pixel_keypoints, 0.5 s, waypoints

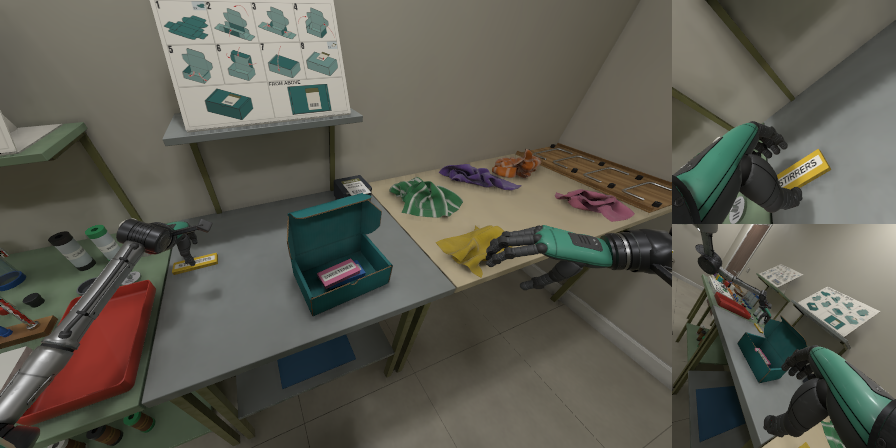R 338 94 472, -44 56 70, -82 -58 -6, 70, tips 15 4 124, 21 89 125, 4 89 125, -13 90 122, -27 92 108. L -405 76 685, -5 67 74, 36 71 -61, 59, tips 15 -10 124, 21 -84 125, 4 -84 125, -13 -84 121, -28 -87 109. Base. Head 4 38. Camera 560, 0 -77 -64

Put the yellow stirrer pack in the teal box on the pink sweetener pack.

R743524500691591500653550500t500499500i500500500m500500500r500500500l500500500 L336495507354554511354521507t500501500i500500500m500500500r500500500l500500500 B500500500
